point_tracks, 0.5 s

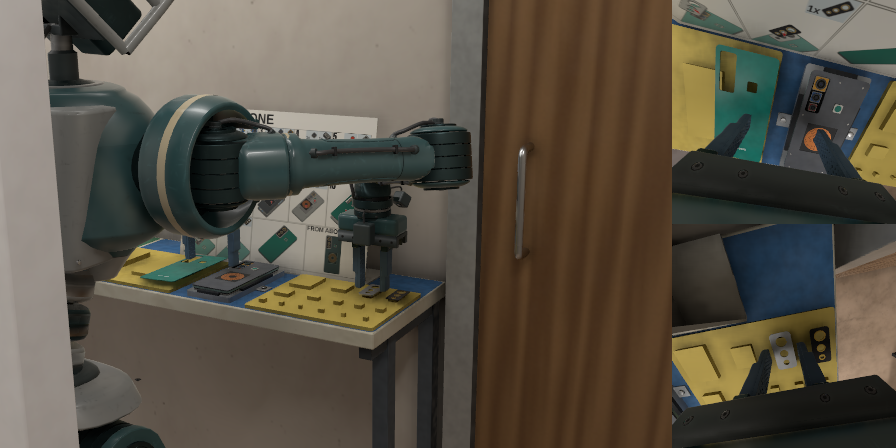R 63 101 1605, 1 97 25, 89 11 -44, 36. L -230 58 1705, 1 97 26, 87 12 -48, 88. Base. Camera 527, -1 -97 -25
0: (371.5, 213.9, 1.574)
1: (356.8, 278.7, 1.617)
2: (386.1, 283.1, 1.592)
10: (207.7, 191.2, 1.675)
11: (234.6, 258.5, 1.679)
12: (187.4, 250.7, 1.731)
base: (0.000, 0.000, 0.000)

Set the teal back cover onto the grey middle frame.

0: (371.5, 213.9, 1.574)
1: (356.7, 278.6, 1.617)
2: (386.0, 283.0, 1.592)
10: (197.9, 185.8, 1.730)
11: (228.3, 249.1, 1.738)
12: (182.8, 243.9, 1.791)
